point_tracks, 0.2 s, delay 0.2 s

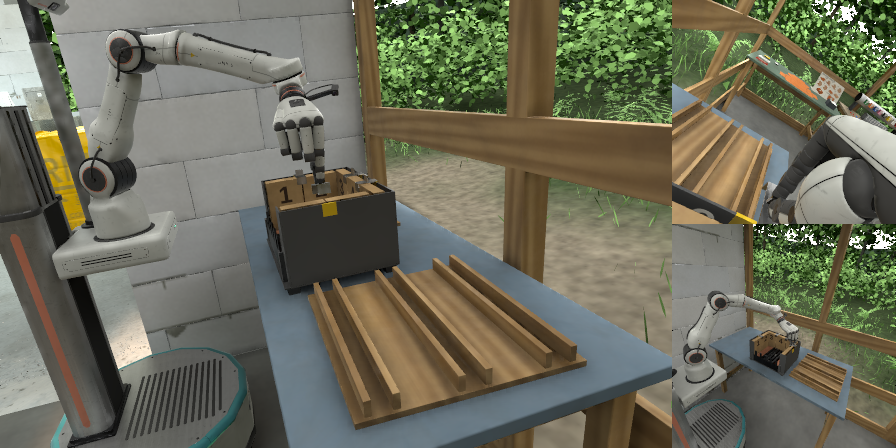R -40 -113 935, 17 98 11, 13 8 -99, 0, tips 21 58 176, 23 76 178, 9 64 89, -14 61 79, -31 60 72. Base. Camera 475, -11 -94 -32
0: (308.0, 119.9, 0.922)
1: (317.1, 173.3, 0.944)
2: (317.9, 173.0, 0.925)
3: (0.021, 0.058, 0.176)
4: (0.023, 0.076, 0.178)
5: (0.009, 0.064, 0.089)
6: (-0.014, 0.061, 0.079)
7: (-0.031, 0.060, 0.072)
base: (0.000, 0.000, 0.000)

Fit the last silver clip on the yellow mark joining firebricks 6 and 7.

0: (311.1, 121.9, 0.956)
1: (319.4, 173.4, 0.980)
2: (320.2, 173.2, 0.960)
3: (0.026, 0.090, 0.162)
4: (0.030, 0.043, 0.162)
6: (-0.014, 0.062, 0.079)
7: (-0.031, 0.059, 0.072)
